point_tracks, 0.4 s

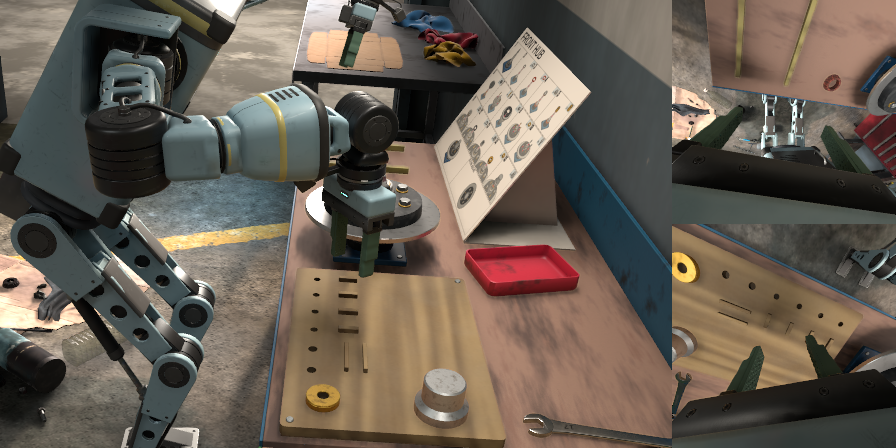R 24 49 1134, -7 89 45, -57 -41 71, 59. L 25 -361 1721, -30 94 16, 8 19 -98, 110. Base. Camera 654, 7 -89 -45
0: (358.4, 181.4, 1.081)
1: (367.4, 268.7, 1.106)
2: (335.7, 245.0, 1.163)
10: (362.7, 7.0, 1.702)
11: (349.0, 59.9, 1.657)
12: (343.4, 60.7, 1.784)
base: (0.000, 0.000, 0.000)

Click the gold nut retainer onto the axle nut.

0: (346.2, 229.9, 1.006)
1: (356.3, 322.4, 1.031)
2: (323.0, 294.4, 1.088)
10: (362.8, 7.0, 1.702)
11: (349.0, 60.0, 1.657)
12: (343.4, 60.7, 1.784)
